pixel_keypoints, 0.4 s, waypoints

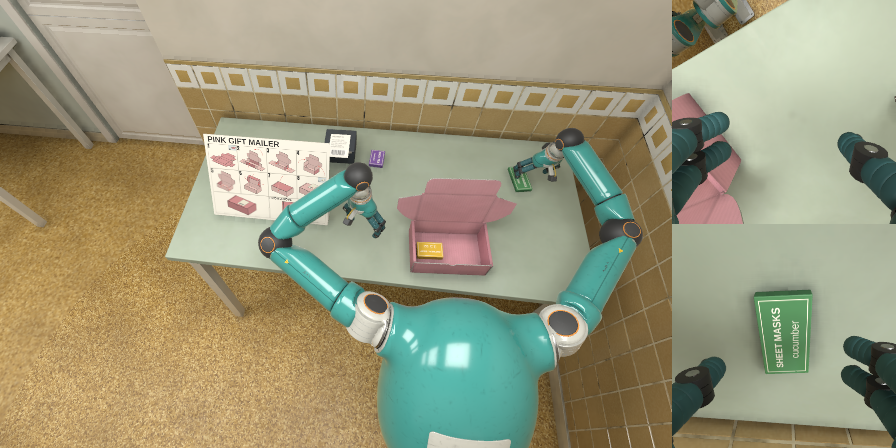R 690 -183 1338, 3 26 97, -100 7 1, 83, tips 0 -51 145, 12 50 146, -12 49 146. L 86 1 1159, 13 52 85, -79 -46 40, 77, tips 0 48 146, 12 -46 147, -12 -46 147. Base. Camera 1174, -3 -51 -86

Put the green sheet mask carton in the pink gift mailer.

R700406551697424547672428547t500506500i500496500m500496500 L524466500515489499539509502t500500500i500500500m500500500
